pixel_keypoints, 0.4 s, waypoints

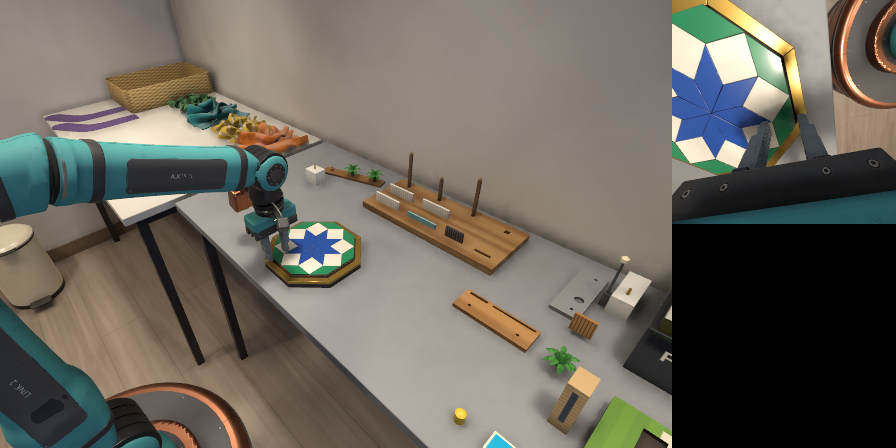R -142 65 931, 5 80 59, -75 42 -51, 36. Base. Camera 637, -5 -80 -59

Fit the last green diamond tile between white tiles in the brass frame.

R432470488448525488431539491 B500500500
